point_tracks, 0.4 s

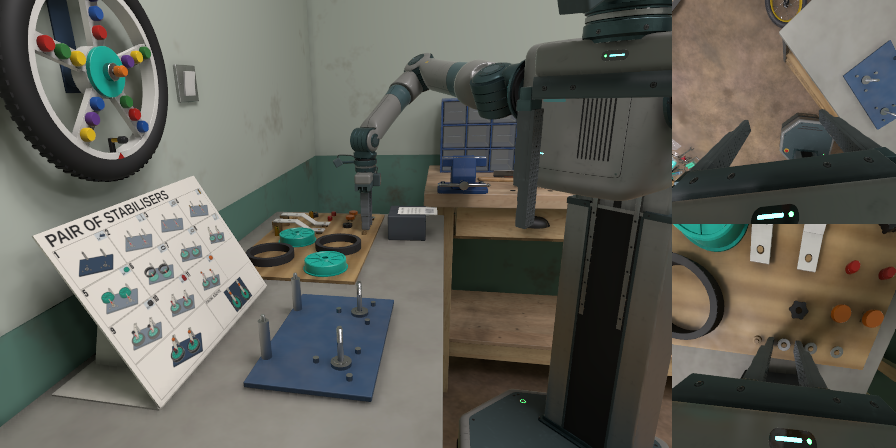R 97 -2 1397, 4 95 29, 22 -30 93, 38. L 249 3 422, 4 96 29, -72 -17 68, 128. Base. Camera 442, -4 -95 -29
0: (365.0, 184.8, 1.362)
1: (364.5, 225.2, 1.370)
2: (367.4, 219.8, 1.424)
10: (616.3, 93.6, 0.387)
11: (520.5, 213.4, 0.472)
12: (697.9, 241.4, 0.372)
base: (0.000, 0.000, 0.000)

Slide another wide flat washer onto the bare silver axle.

0: (364.7, 184.8, 1.362)
1: (364.7, 224.3, 1.379)
2: (366.6, 220.7, 1.414)
10: (616.2, 93.6, 0.387)
11: (520.4, 213.4, 0.472)
12: (697.7, 241.5, 0.372)
